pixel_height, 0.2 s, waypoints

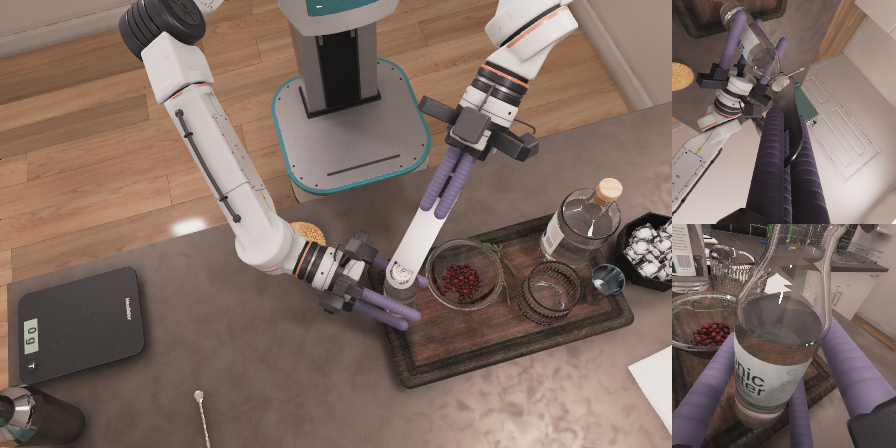R 52 858 250, 90 21 -38, -3 -85 -53, 72. L 80 678 333, -45 63 -64, 53 -39 -75, 8. Camera 967, -7 91 42, 100 8 0

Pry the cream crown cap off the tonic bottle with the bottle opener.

R410308103501500500490 L438204283497500502492
